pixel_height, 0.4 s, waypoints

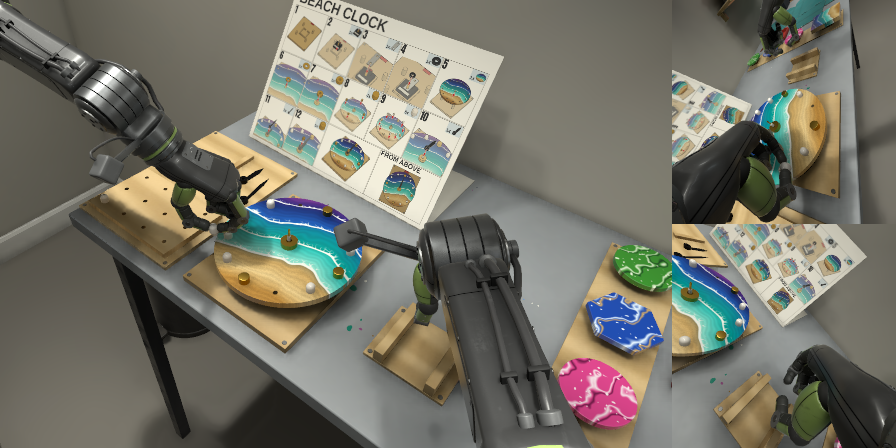R 140 493 392, 0 100 0, 30 0 95, 7, tips 17 31 106, 18 63 108, 6 43 74, -10 41 66, -22 39 60. L -145 504 519, -1 100 1, -100 -1 -1, 2, tips 18 -34 106, 19 -57 108, 7 -45 63, -10 -43 56, -22 -42 51. Base. Camera 571, 4 68 73, 100 -6 0

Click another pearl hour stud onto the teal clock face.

R424302078500500500500t500500500i500500501m500500500r500500499l500500500 L259263067500492500498t500496498i500504498m500501500r500500500l500500500 B500500500
